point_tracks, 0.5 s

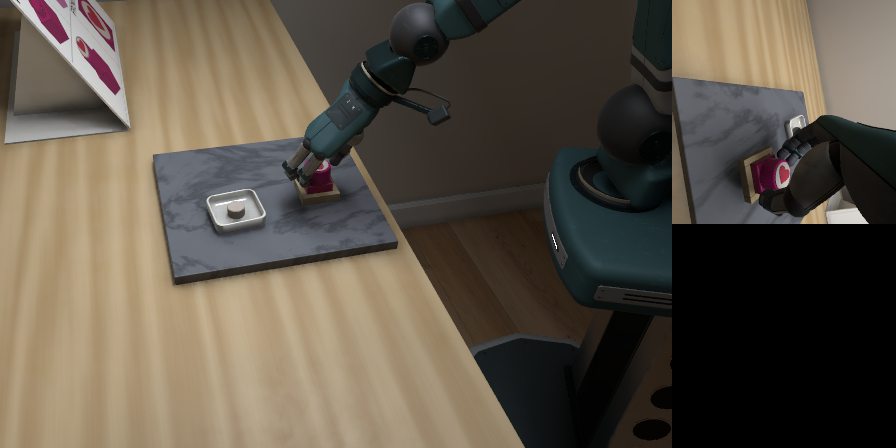R -23 -80 986, -24 43 87, -76 48 -45, 44, tips 16 17 124, 21 76 125, 4 77 125. Camera 628, 5 -77 -64
0: (339.8, 119.6, 0.882)
1: (335.7, 156.9, 1.001)
2: (300.9, 177.0, 0.972)
3: (0.016, 0.017, 0.124)
4: (0.021, 0.076, 0.125)
5: (0.004, 0.077, 0.125)

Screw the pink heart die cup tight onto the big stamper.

0: (337.9, 118.5, 0.882)
1: (328.9, 160.6, 0.995)
2: (307.1, 172.8, 0.977)
3: (0.015, 0.025, 0.124)
4: (0.021, 0.068, 0.125)
5: (0.004, 0.068, 0.126)
